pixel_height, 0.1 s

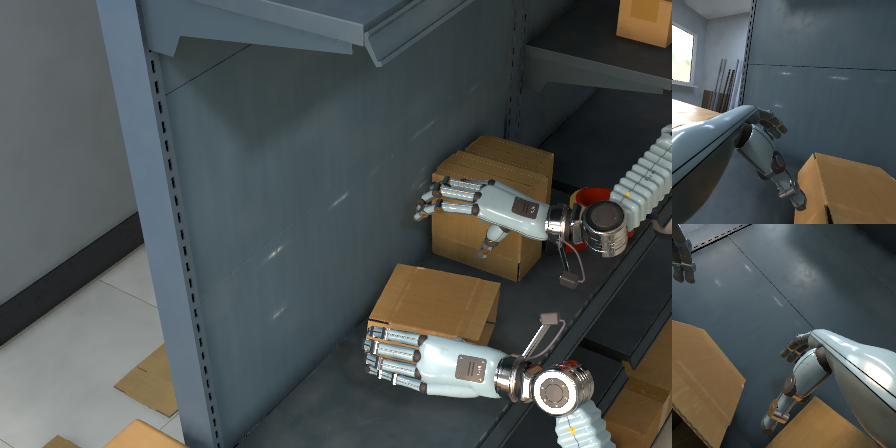R 145 984 1342, -51 77 39, -79 -59 13, 108, tips 16 24 127, 25 155 128, 7 155 127, -11 155 122, -28 156 103. L 67 1029 1121, -22 58 78, 95 30 5, 108, tips 16 -24 127, 25 -155 128, 6 -155 127, -11 -155 122, -28 -155 103. Camera 1124, -3 58 81, 100 5 0

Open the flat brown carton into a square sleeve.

R462219168500500500500t500498499i500500500m500500500r500501500l500500501 L427321134500500500500t500502499i500500500m500500500r500499500l500499500
